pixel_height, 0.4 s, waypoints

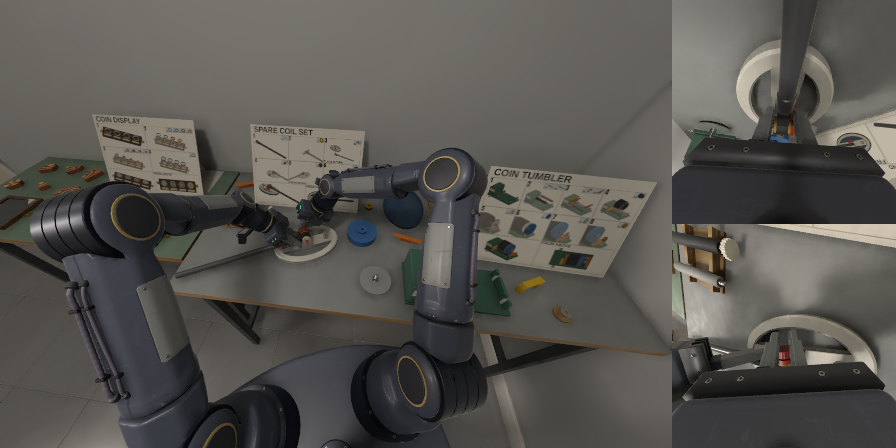R -114 601 505, -50 86 6, 84 47 27, 13. L -136 603 454, 54 82 17, -31 1 95, 28. Base. Camera 650, 0 76 65, 100 0 0

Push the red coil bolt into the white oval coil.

R304222057501498498500 L293237054502505501512 B500500500
